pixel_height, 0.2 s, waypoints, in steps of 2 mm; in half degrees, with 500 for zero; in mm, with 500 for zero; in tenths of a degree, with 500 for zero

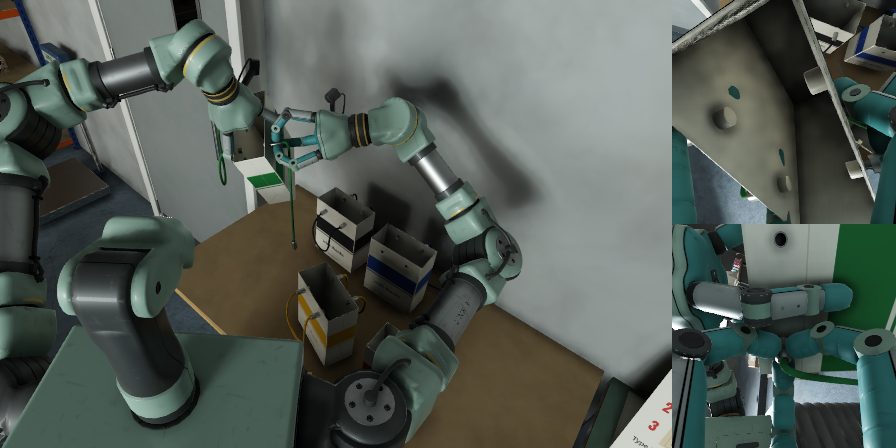R -91 444 694, -96 28 8, 27 96 -10, 7, tips 0 -11 132, 9 5 132, -11 6 132. L -135 470 740, 23 88 40, 96 -27 3, 75, tips 0 47 147, 36 -26 146, -34 -30 146. Base. Camera 1801, 4 68 73, 100 -6 0

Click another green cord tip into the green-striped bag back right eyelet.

R269144677500500500501t500517486i477487478m523487478 L257140667500499500485t500496500i492509498m504513499 B500500500
